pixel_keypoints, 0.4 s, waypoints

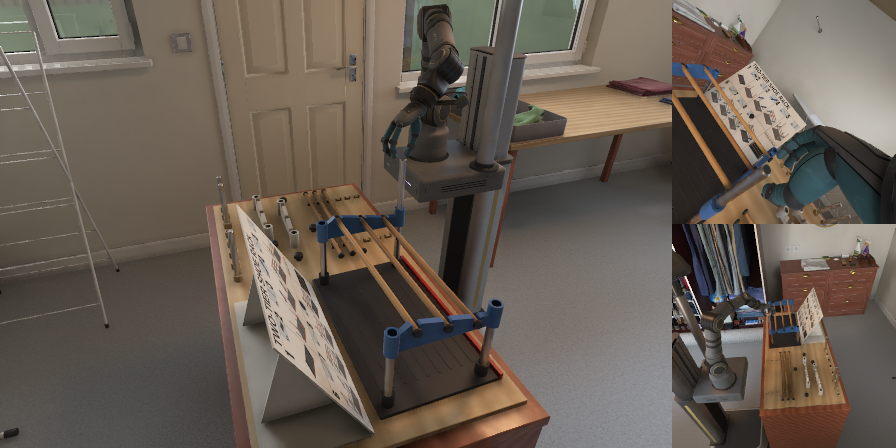R 149 -164 983, -10 90 42, -84 15 -52, 34, tips 13 18 104, 20 64 105, 3 64 104. Base. Camera 704, -2 -86 -51

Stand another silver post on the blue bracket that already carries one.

R517297584520371581499372582t499495500i500501501m502501501
